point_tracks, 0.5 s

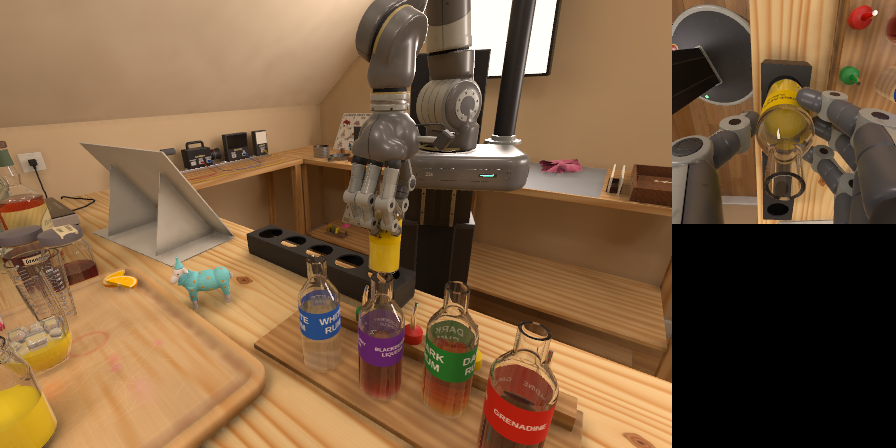R 88 -12 577, 3 93 37, -64 30 -71, 49, tips 0 -36 178, 30 20 177, 0 37 178, -30 22 177. Base. Camera 373, -3 -93 -37
0: (387.3, 146.7, 0.533)
1: (395.5, 210.6, 0.602)
2: (374.5, 222.1, 0.553)
3: (0.000, -0.036, 0.178)
4: (0.030, 0.020, 0.177)
5: (0.000, 0.037, 0.178)
6: (-0.030, 0.022, 0.177)
base: (0.000, 0.000, 0.000)

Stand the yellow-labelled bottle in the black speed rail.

0: (387.2, 172.6, 0.549)
1: (393.1, 233.2, 0.613)
2: (377.2, 243.3, 0.575)
3: (0.000, -0.023, 0.175)
4: (0.030, 0.014, 0.175)
5: (0.000, 0.026, 0.175)
6: (-0.030, 0.016, 0.175)
